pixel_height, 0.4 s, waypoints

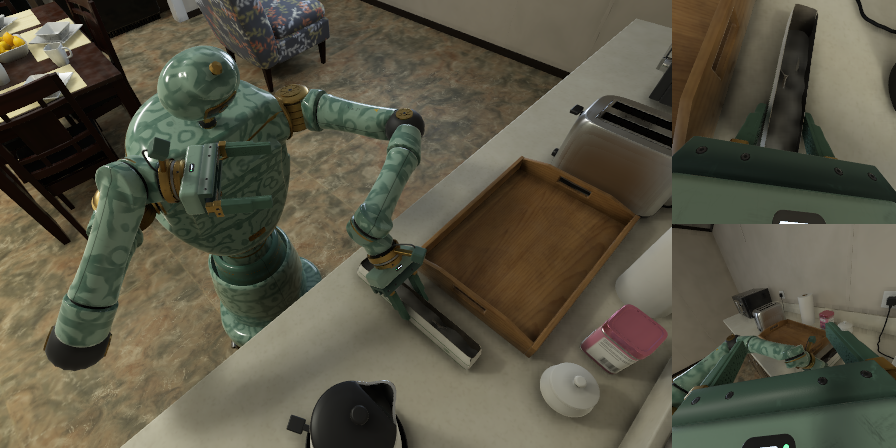R -142 427 435, 99 7 12, 12 1 -99, 110. L 118 768 363, 43 77 -47, -73 0 -68, 49. Camera 796, -5 79 61, 100 6 0

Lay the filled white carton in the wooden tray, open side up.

R263173369 L412304027500500500495
